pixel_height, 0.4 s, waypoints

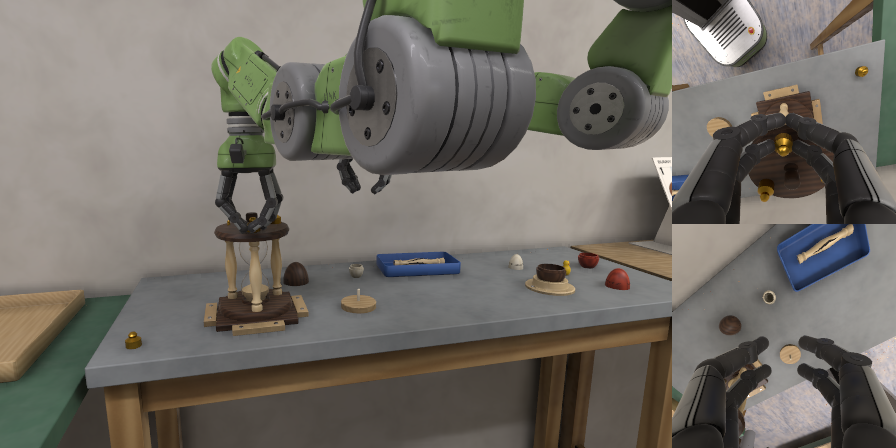R 64 107 947, -1 100 0, 95 0 -31, 32, tips 19 -24 146, 18 24 146, -18 24 146, -18 -23 146. L -146 146 736, 1 100 0, -100 1 2, 0, tips 18 8 144, 18 -6 143, -18 -17 146, -18 17 146. Base. Camera 334, 0 20 98, 100 1 0

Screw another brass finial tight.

R365185227500500500501t500499500i500500500m500499500r500500500 L243222188500597501500t500499499i500503499m500514495r500486495 B500500500
